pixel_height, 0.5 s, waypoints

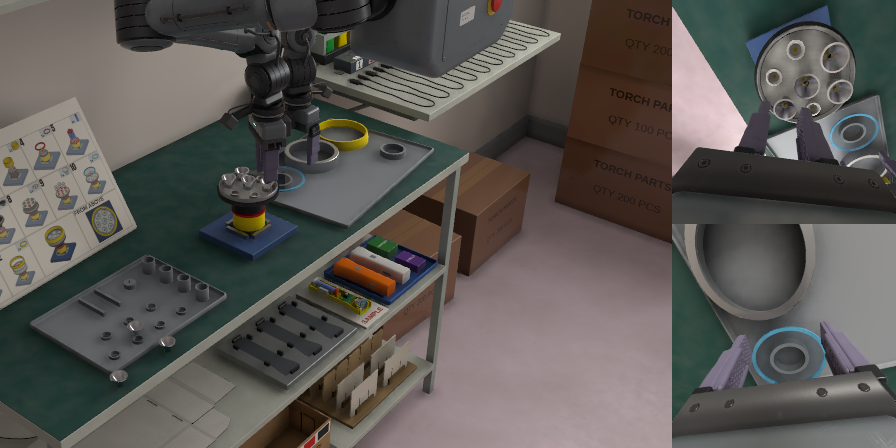R -49 1059 2027, 0 100 -1, 81 -1 -59, 84. L -102 962 1759, 0 100 0, -38 0 92, 34. Base. Camera 1125, 2 53 85, 100 -4 0

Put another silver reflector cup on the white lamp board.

R295152066 L220212161499473500509
